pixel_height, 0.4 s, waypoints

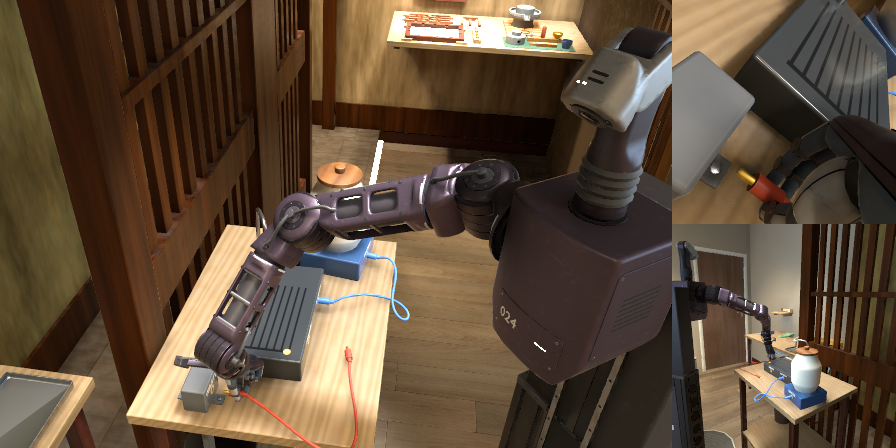R -169 946 784, 2 99 -16, 25 15 96, 9, tips 13 29 104, 20 51 105, 5 49 105, -9 36 47, -18 35 42. Base. Camera 980, 1 57 82, 100 -2 0

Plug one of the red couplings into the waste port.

R228389035500500499491t502514495i498492497m500493497r500500500l501499501 B500500500
